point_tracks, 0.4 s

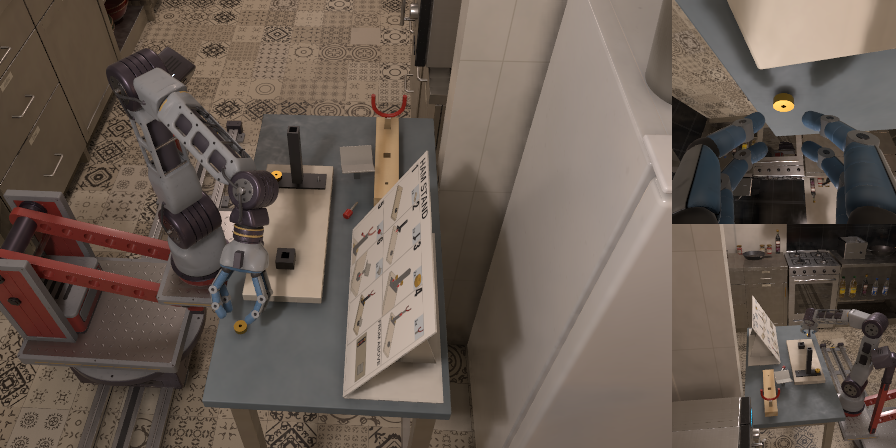R -197 177 1245, -14 97 18, 97 17 -15, 38, tips 19 -27 147, 18 27 147, -18 27 147, -18 -27 147. Base. Camera 1121, -2 -65 -76
0: (244.8, 253.3, 1.223)
1: (224.3, 307.5, 1.249)
2: (251.5, 313.0, 1.241)
3: (0.019, -0.027, 0.147)
4: (0.018, 0.027, 0.147)
5: (-0.018, 0.027, 0.147)
6: (-0.018, -0.027, 0.147)
base: (0.000, 0.000, 0.000)

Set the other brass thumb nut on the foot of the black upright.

0: (245.1, 257.9, 1.224)
1: (224.2, 311.8, 1.250)
2: (251.3, 317.7, 1.241)
5: (-0.018, 0.028, 0.147)
6: (-0.018, -0.026, 0.147)
